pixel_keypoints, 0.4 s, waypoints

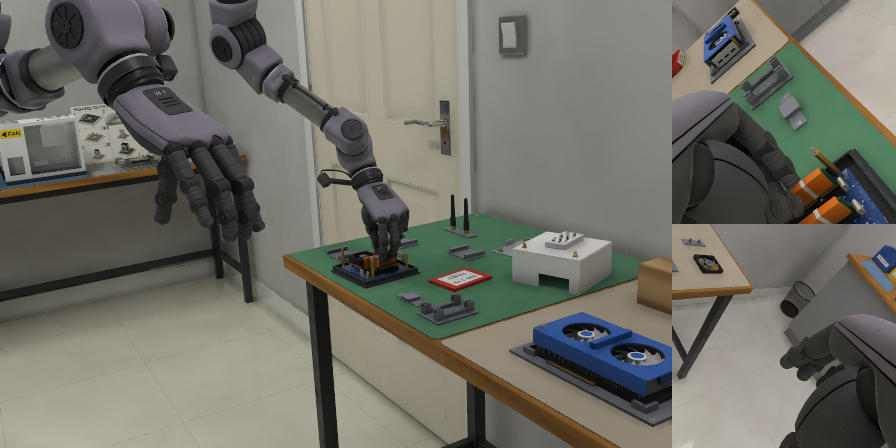R -134 -6 716, 7 96 26, 84 8 -53, 96, tips 15 -12 123, 26 105 124, 5 106 125, -16 106 122, -40 102 103. L 91 59 1385, 10 96 26, -46 -19 87, 0, tips 15 -41 123, 21 -55 125, 5 -54 125, -12 -43 56, -28 -40 51. Base. Camera 475, -7 -96 -26

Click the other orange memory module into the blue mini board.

R354312501t500500500 L540459504541546504547549504t507460475i498524487m500522486r500500500l500500500 B500500500
